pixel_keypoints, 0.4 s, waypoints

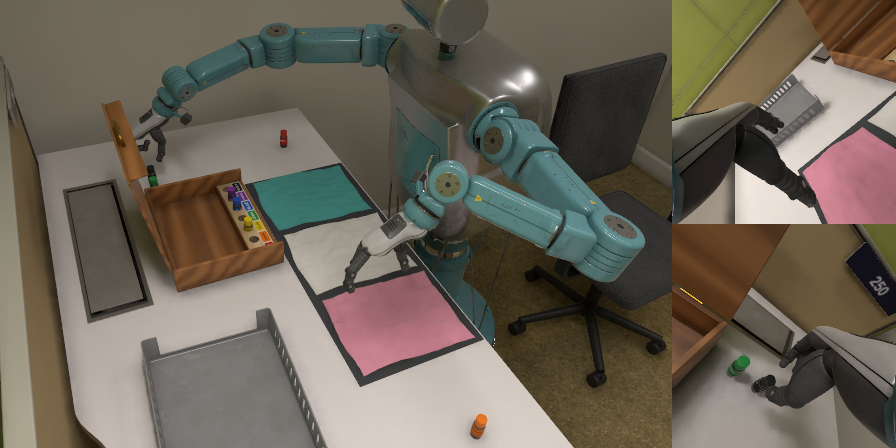R -491 -171 1508, -5 76 65, -95 16 -26, 21, tips 15 21 124, 16 72 125, 6 44 74. L 77 92 1060, -5 76 65, 91 -24 35, 96, tips 15 12 123, 21 -106 124, 4 -106 125. Base. Camera 955, 5 -76 -65

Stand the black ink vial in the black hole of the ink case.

R306344503320403502307406503t500500500i500500500m500500500 L547500500
